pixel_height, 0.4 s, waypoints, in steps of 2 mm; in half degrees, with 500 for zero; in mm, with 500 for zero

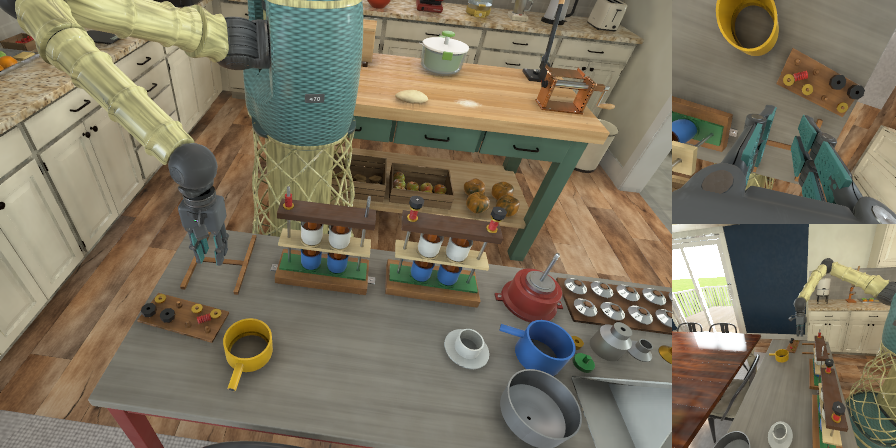R -239 657 632, 1 100 1, -100 1 9, 33. Camera 1674, 5 66 75, 100 -7 0

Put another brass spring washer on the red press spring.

R195290455499491500500
